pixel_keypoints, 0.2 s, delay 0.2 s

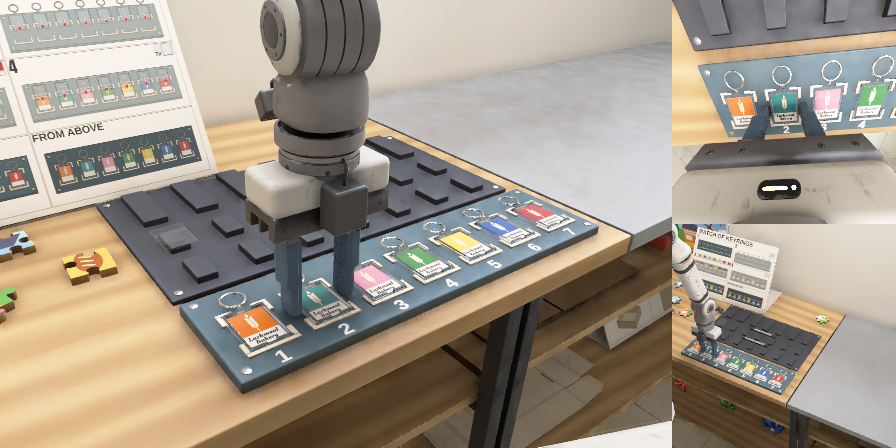R -16 57 531, -2 88 47, 81 -26 52, 44. Camera 317, 2 -88 -47

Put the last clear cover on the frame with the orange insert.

R481389491
